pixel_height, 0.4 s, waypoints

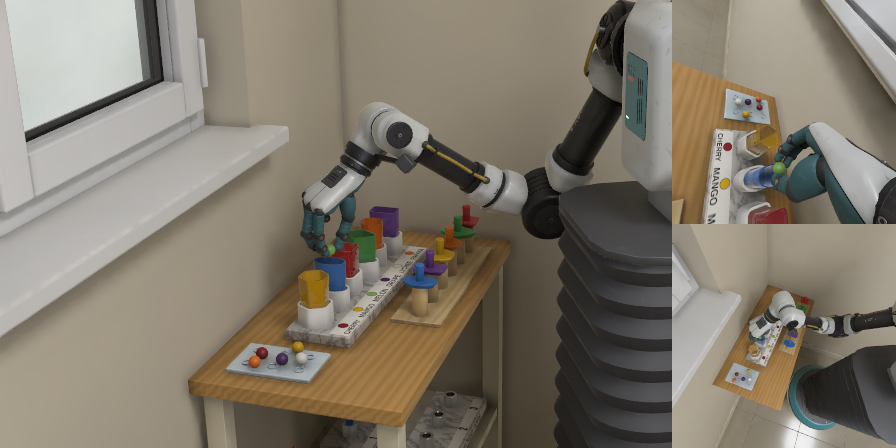R -42 671 1734, -8 99 12, -84 0 -54, 14, tips 15 31 124, 24 60 125, 7 60 125, -10 41 60, -21 40 54. Base. Camera 809, -2 34 94, 100 5 0

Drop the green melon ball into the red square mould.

R345235129500491499486t500505499i499498500m500497499r500500500l500500500 B500500500
